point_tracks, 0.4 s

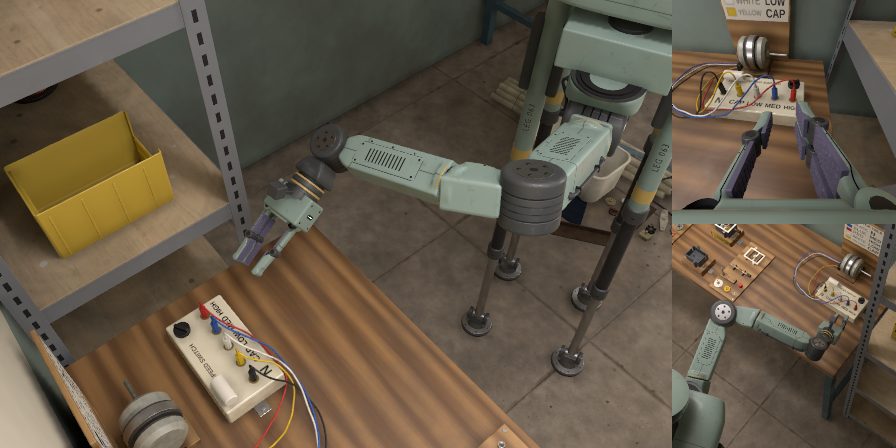R -147 64 1164, -59 81 -1, -72 -52 47, 28. Camera 1042, -4 -64 -77
0: (292.2, 204.7, 1.165)
1: (261.4, 266.5, 1.153)
2: (243.6, 251.8, 1.175)

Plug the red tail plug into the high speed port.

done
